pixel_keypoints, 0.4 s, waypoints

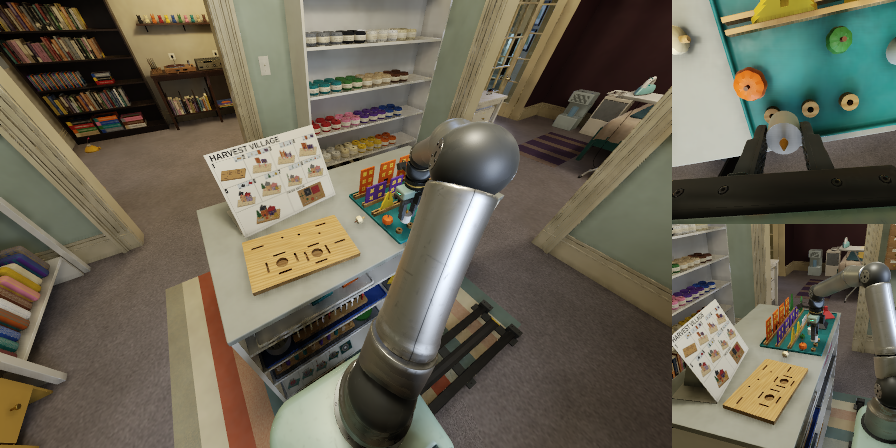R 247 -34 785, 0 72 69, 91 -29 31, 34. Base. Head -29 44. Camera 599, 0 -72 -69

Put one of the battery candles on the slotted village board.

R531456435522503443533497440
